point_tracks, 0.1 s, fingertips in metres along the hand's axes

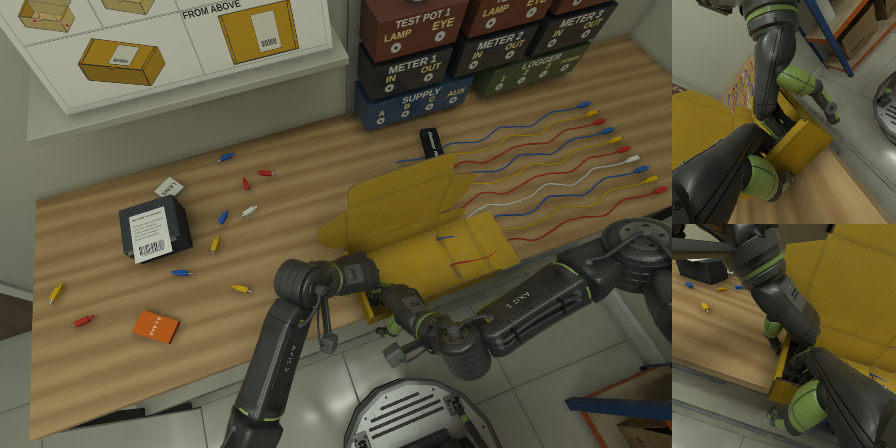R 83 189 701, -34 47 81, -25 -88 41, 41, tips 16 18 124, 21 73 126, 4 75 125, -12 73 120, -28 78 110. L 45 130 726, -3 26 97, -96 25 -9, 3, tips 14 -36 123, 19 -54 124, 5 -54 124, -12 -53 121, -27 -53 109. Base. Camera 1539, -1 -43 -90
0: (404.9, 297.7, 0.604)
1: (379.9, 330.0, 0.689)
2: (371.1, 300.7, 0.714)
3 thumb: (0.016, 0.018, 0.124)
4 index: (0.021, 0.073, 0.126)
5 middle: (0.004, 0.075, 0.125)
6 ring: (-0.012, 0.073, 0.120)
7 little: (-0.028, 0.078, 0.110)
10: (361.7, 278.3, 0.610)
11: (350.7, 285.6, 0.725)
12: (361.2, 282.7, 0.727)
13 thumb: (0.014, -0.036, 0.123)
14 index: (0.019, -0.054, 0.124)
15 middle: (0.005, -0.054, 0.124)
16 ring: (-0.012, -0.053, 0.121)
17 little: (-0.027, -0.053, 0.109)
base: (0.000, 0.000, 0.000)

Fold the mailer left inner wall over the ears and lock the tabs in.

0: (403.4, 298.6, 0.611)
1: (379.2, 331.9, 0.694)
2: (370.0, 302.6, 0.720)
3 thumb: (0.015, 0.018, 0.124)
4 index: (0.022, 0.074, 0.126)
5 middle: (0.004, 0.075, 0.126)
6 ring: (-0.014, 0.081, 0.122)
10: (362.9, 278.4, 0.610)
11: (352.7, 285.4, 0.725)
12: (361.7, 282.9, 0.727)
13 thumb: (0.017, -0.070, 0.106)
14 index: (0.020, -0.037, 0.116)
15 middle: (0.005, -0.046, 0.119)
16 ring: (-0.011, -0.049, 0.120)
